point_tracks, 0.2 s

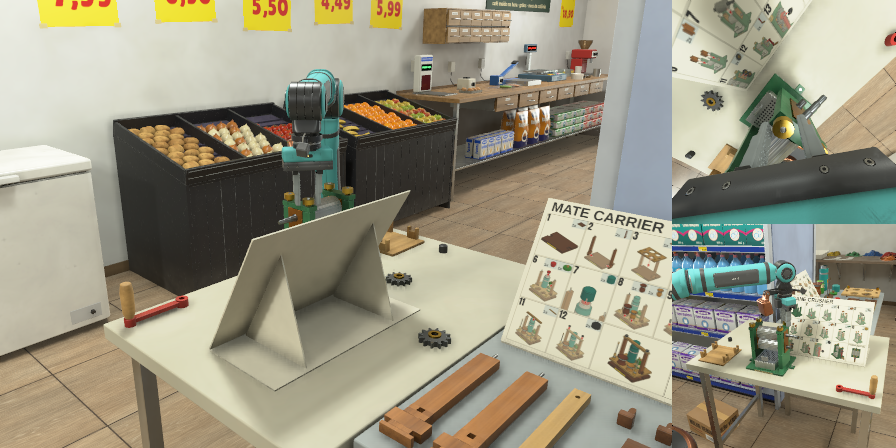R -65 -57 1344, 0 95 31, -99 5 -16, 36. Base. Camera 1401, 0 -95 -31
0: (306.1, 147.0, 1.306)
1: (318.9, 197.7, 1.349)
2: (294.8, 198.9, 1.339)
base: (0.000, 0.000, 0.000)

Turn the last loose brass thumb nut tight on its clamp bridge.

0: (306.2, 145.9, 1.305)
1: (318.8, 196.4, 1.350)
2: (295.1, 198.2, 1.336)
